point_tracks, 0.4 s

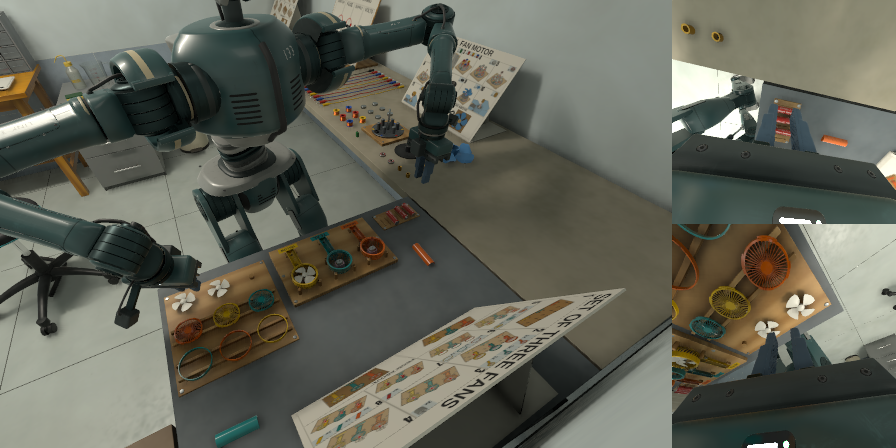R -298 124 642, 3 41 91, -100 2 3, 20. L 231 -129 852, 1 72 69, 46 61 -64, 19. Base. Camera 592, -2 -72 -69
0: (154.7, 267.3, 0.532)
1: (196.9, 284.3, 0.641)
2: (177.4, 284.5, 0.642)
10: (430.1, 133.8, 0.770)
11: (425.9, 178.6, 0.840)
12: (416.6, 171.2, 0.865)
base: (0.000, 0.000, 0.000)

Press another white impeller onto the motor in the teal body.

0: (140.0, 279.5, 0.542)
1: (183.5, 294.3, 0.650)
2: (164.3, 294.5, 0.651)
10: (430.1, 134.0, 0.770)
11: (425.9, 178.8, 0.840)
12: (416.6, 171.3, 0.865)
